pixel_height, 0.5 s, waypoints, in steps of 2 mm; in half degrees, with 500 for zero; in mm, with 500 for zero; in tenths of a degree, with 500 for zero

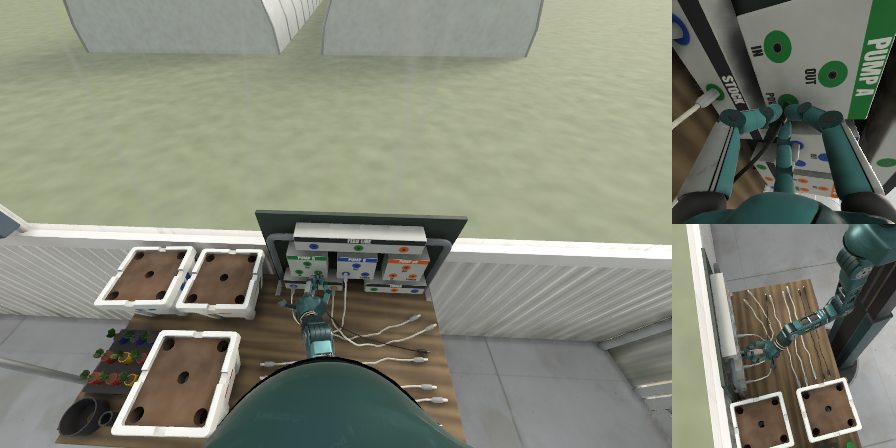R -67 752 410, 12 21 97, 65 -75 9, 6, tips 0 -12 151, 8 5 151, -11 6 151. Base. Camera 1694, 0 74 67, 100 0 0

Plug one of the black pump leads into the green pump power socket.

R316275472500500500545t500537469i459477453m544474449 B500500500
